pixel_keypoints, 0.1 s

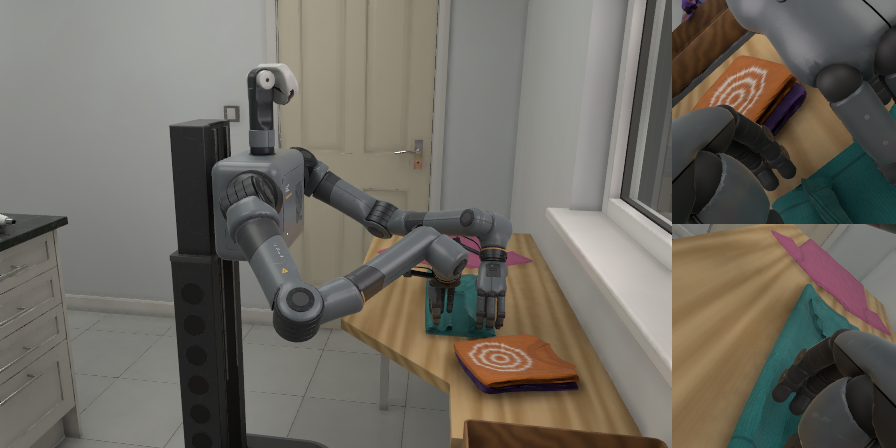R 243 217 1391, 1 94 34, 17 -34 92, 39, tips 16 19 123, 26 75 124, 6 75 125, -15 75 121. L 354 226 1374, 0 96 29, 19 -29 94, 40, tips 16 -19 124, 26 -74 125, 6 -75 125, -15 -75 121. Base. Camera 614, 0 -97 -26

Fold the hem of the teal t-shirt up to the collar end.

R601566500598641503598626498t500500500i500499500m500499500r500500500 L649570500645632498646647503t500500500i500500500m500500500r500500500
